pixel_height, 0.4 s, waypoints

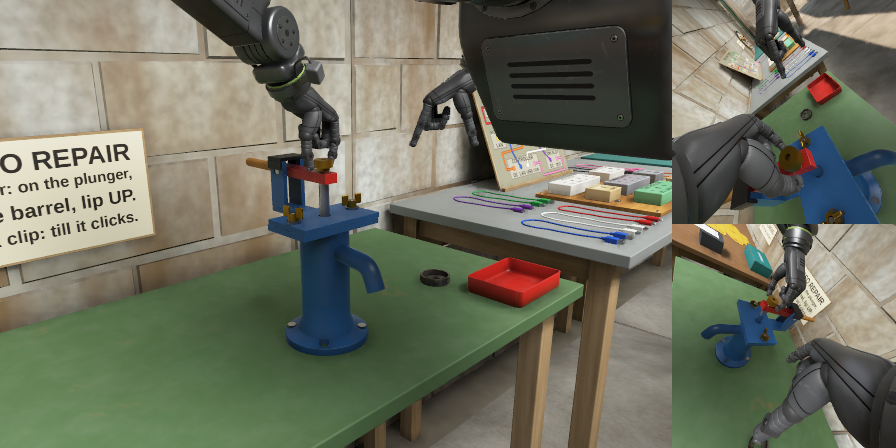R 176 101 859, 0 100 0, -99 0 13, 60, tips 12 -10 103, 13 88 104, 5 36 62, -8 34 55, -18 33 50. L -26 120 785, -1 100 0, -59 -1 -80, 22, tips 13 -15 104, 12 -64 105, 5 -36 62, -8 -34 55, -18 -32 49. Base. Camera 414, -1 27 96, 100 2 0

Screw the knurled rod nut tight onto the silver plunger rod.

R442140312500500500501t500500500i500500500m500500500r500500499l499500499 L321160294500422499501t500500500i500500500m500500500r500500500l500500500 B500500500
